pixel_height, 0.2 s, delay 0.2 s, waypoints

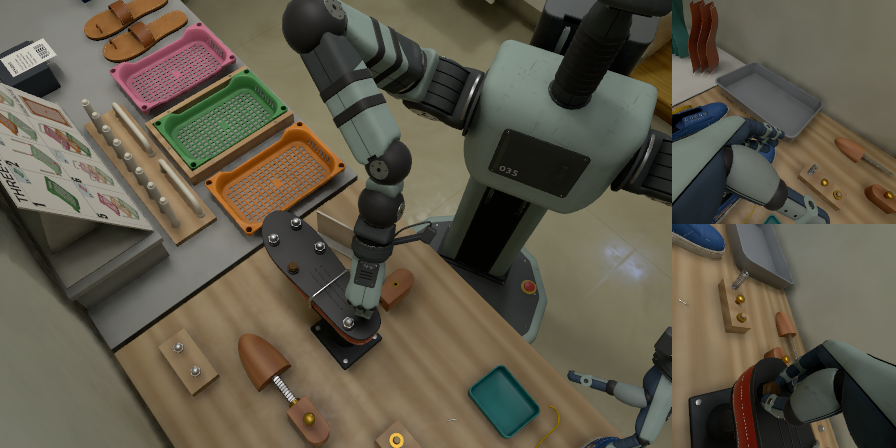R 54 905 331, -2 100 0, -25 -1 -97, 4, tips 14 27 104, 13 51 105, 5 36 56, -9 34 51. L 315 738 122, -78 61 11, -13 -33 93, 81, tips 13 10 103, 18 -89 104, 3 -89 105, -11 -90 102. Base. Camera 1093, 0 88 48, 100 0 0

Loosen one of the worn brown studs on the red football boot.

R366305187502400499496t500513495i502486495m500501497r500501497 L582415355500500500500 B500500501
